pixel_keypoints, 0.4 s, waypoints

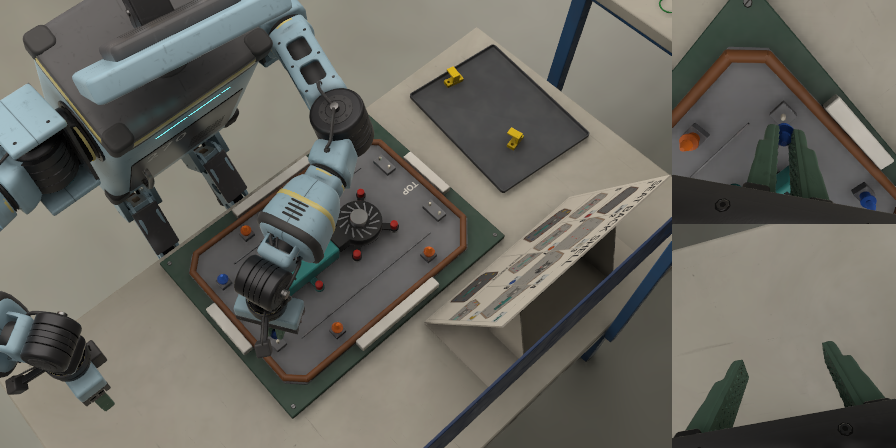R -407 273 1350, 3 49 87, -66 -65 39, 70. L -111 193 1456, 2 48 87, -96 -22 15, 11. Base. Camera 1438, -3 -48 -87

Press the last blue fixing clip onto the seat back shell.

R236705500 L433626514434662513445666514 B500500500
